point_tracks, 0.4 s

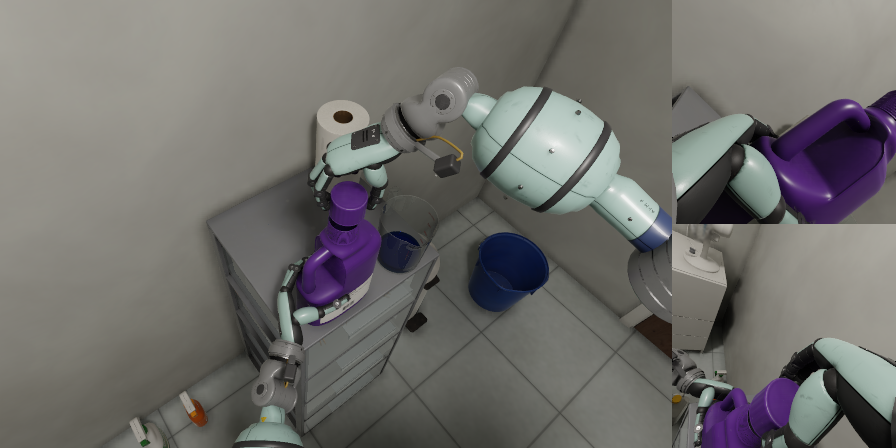R 16 -35 656, -7 57 82, -100 -8 -3, 51, tips 16 10 124, 24 77 125, 6 76 125, -10 44 55. L -18 106 830, 78 -54 33, 62 72 -30, 83, tips 17 3 125, 22 -96 125, 5 -95 126, -12 -93 122. Camera 838, 6 -58 -81
0: (354.0, 141.7, 0.558)
1: (369.0, 201.4, 0.657)
2: (321.9, 197.8, 0.655)
3: (0.016, 0.010, 0.124)
4: (0.024, 0.077, 0.125)
5: (0.006, 0.076, 0.125)
6: (-0.010, 0.044, 0.055)
10: (273.7, 317.2, 0.790)
11: (342.6, 299.8, 0.814)
12: (309.1, 258.7, 0.845)
13: (0.017, 0.003, 0.125)
14: (0.022, -0.096, 0.125)
15: (0.005, -0.095, 0.126)
16: (-0.012, -0.093, 0.122)

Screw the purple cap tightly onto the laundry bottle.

0: (352.2, 147.2, 0.567)
1: (362.6, 204.9, 0.666)
2: (325.8, 202.1, 0.664)
3: (0.017, 0.024, 0.123)
4: (0.024, 0.072, 0.125)
5: (0.006, 0.070, 0.124)
10: (273.1, 318.9, 0.792)
11: (339.4, 298.7, 0.819)
12: (310.8, 263.4, 0.845)
13: (0.012, -0.044, 0.121)
14: (0.020, -0.063, 0.123)
15: (0.005, -0.076, 0.124)
16: (-0.013, -0.086, 0.122)
